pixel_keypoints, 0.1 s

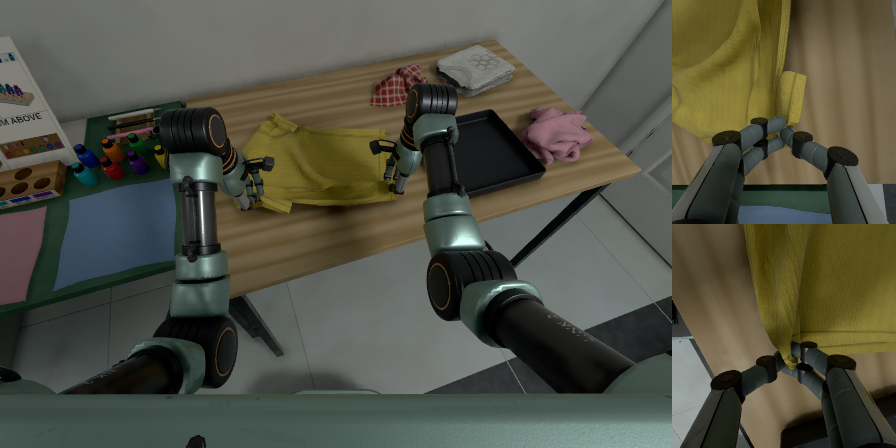R 134 -90 761, -14 52 85, 0 -85 52, 0, tips 0 -3 142, 12 6 145, -12 3 144. L -176 -64 690, 13 30 94, 4 95 -31, 0, tips 0 4 142, 12 -6 145, -12 -6 145. Base. Head 0 57. Camera 1449, 0 -54 -84

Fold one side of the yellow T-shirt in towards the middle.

R570385500555445501554435501t500517489i500483492m500487493 L393400497418447499418435498t500481489i500517492m500515493 B500500500
